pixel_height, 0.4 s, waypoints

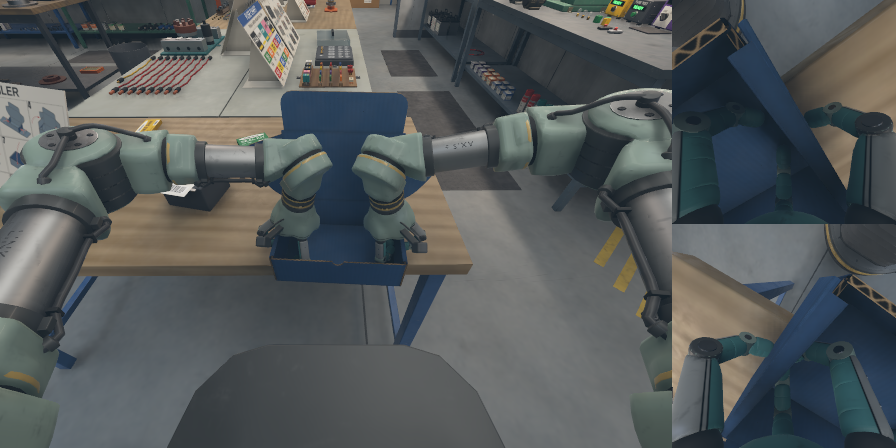R 121 473 376, 21 98 6, -98 21 5, 6, tips 0 -21 131, 4 2 129, -8 2 130. L -99 485 388, -19 98 4, -98 -19 6, 48, tips 0 32 133, 28 -15 132, -27 -16 133. Base. Head 0 46. Camera 491, 0 72 69, 100 0 0

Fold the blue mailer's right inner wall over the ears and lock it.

R391252007500501501494t500510494i488493491m512495492 L290251000501500501507t500499500i508495507m500500500 B500500500
